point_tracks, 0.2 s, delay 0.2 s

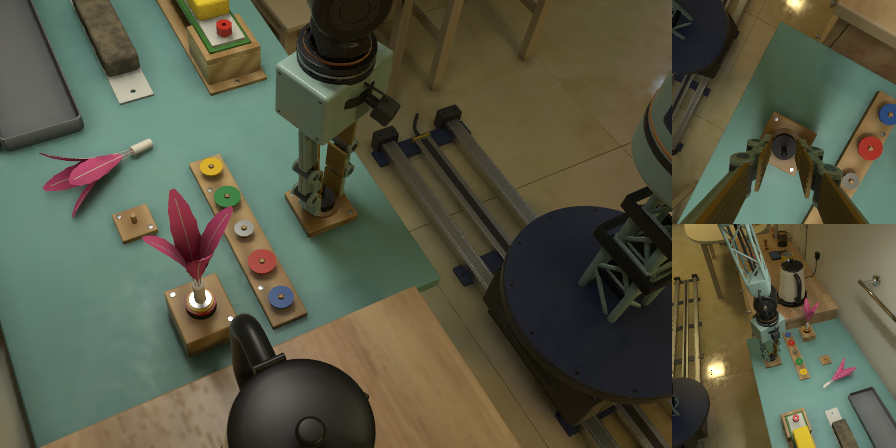R -19 -50 997, -8 58 81, -67 57 -47, 37. Base. Camera 829, 8 -58 -81
0: (327.6, 128.9, 0.900)
1: (335.0, 176.7, 1.011)
2: (307.6, 198.8, 0.984)
base: (0.000, 0.000, 0.000)

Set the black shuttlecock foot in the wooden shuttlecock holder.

0: (327.5, 130.9, 0.903)
1: (337.3, 176.4, 1.016)
2: (305.0, 202.4, 0.984)
